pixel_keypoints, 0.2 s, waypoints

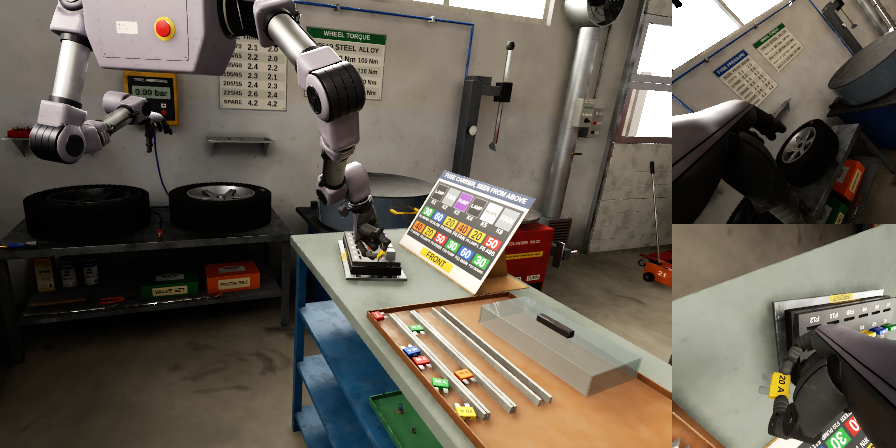R 128 80 1154, 68 72 -9, -35 43 83, 14, tips 15 26 108, 22 65 110, 5 45 63, -12 43 56, -28 40 50. L -627 -297 1521, -4 70 72, -28 68 -68, 96, tips 15 12 123, 26 -105 124, 5 -106 125, -16 -106 122, -40 -102 103. Base. Camera 508, 5 -95 -29

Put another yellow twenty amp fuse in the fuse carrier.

R513490506546534513544536504t503521491i498481489m500500500r500500500l500500500 L314329500 B500500500
